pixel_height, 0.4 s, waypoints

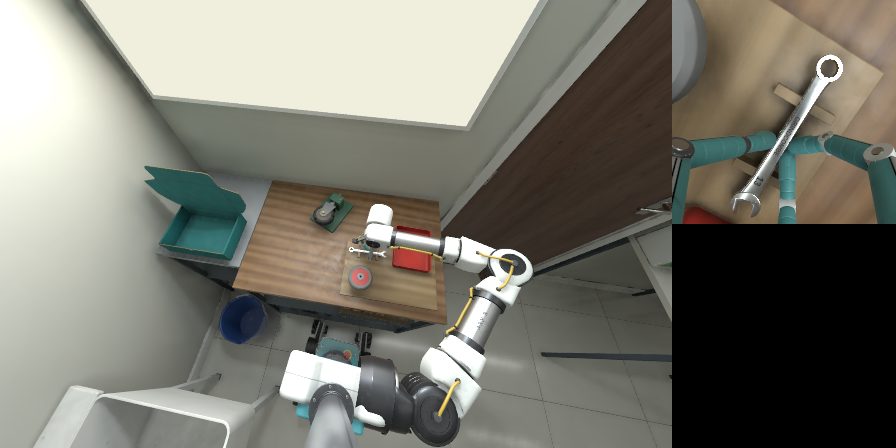R 145 940 383, 0 100 0, 16 0 99, 10, tips 0 -15 199, 6 7 197, -6 7 197. Camera 968, 0 87 49, 100 0 0

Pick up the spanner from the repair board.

R369249043500500500490t500509497i495494497m504494498
